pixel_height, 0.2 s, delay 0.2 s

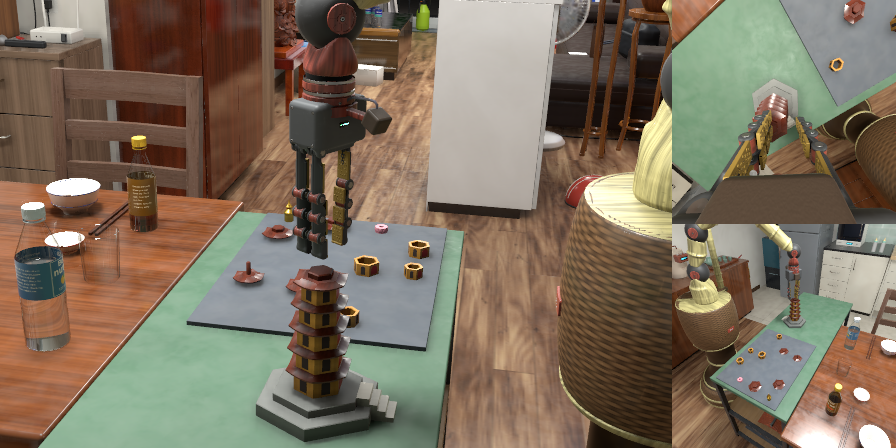R -3 412 1015, 0 100 0, 67 0 74, 39. Base. Camera 649, 1 37 93, 100 -2 0

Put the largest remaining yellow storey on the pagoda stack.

R337223215500517500518 B500500500
